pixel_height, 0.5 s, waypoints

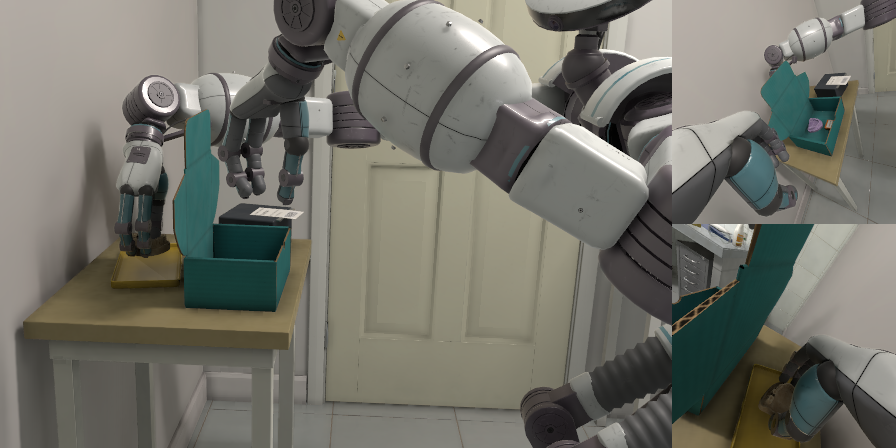R -313 370 1261, 2 100 -1, -10 -1 -100, 50, tips 21 21 153, 30 92 155, 5 92 155. L -80 205 966, 1 100 1, 72 0 -69, 40, tips 21 -28 153, 30 -88 154, 6 -88 154. Base. Camera 431, 1 25 97, 100 -3 0

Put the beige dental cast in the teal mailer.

R204180134493527514485t501515498i500491499m500495499 L269183227500500500501t500500500i500500500m500500500 B500500500
